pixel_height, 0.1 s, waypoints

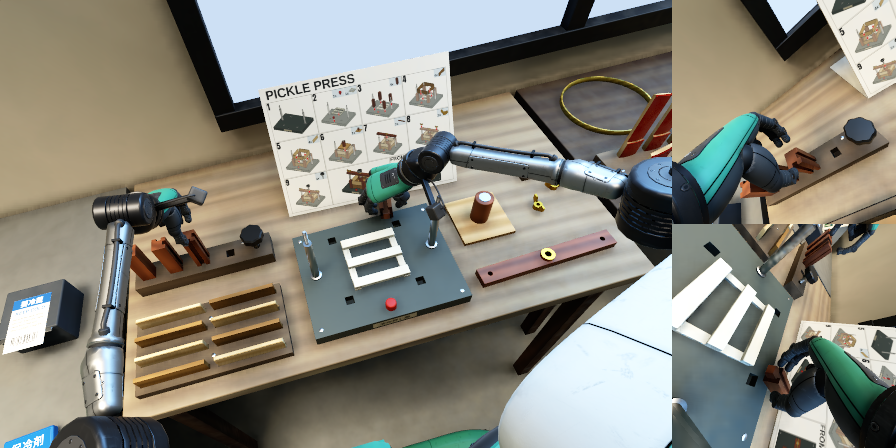R 42 738 576, 8 95 31, -100 9 -3, 39, tips 15 20 124, 24 74 126, 6 74 126, -10 40 66, -21 39 59. L -367 648 477, 0 100 0, 25 0 -97, 41, tips 15 -19 124, 24 -75 125, 6 -75 125, -10 -40 66, -22 -39 60. Base. Camera 796, -8 81 58, 100 10 0

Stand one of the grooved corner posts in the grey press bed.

R386206055500500500499t500500500i500498500r500500499l500500500 L182228148t500500499i500500500m500501500r500501499l500500499 B501500500
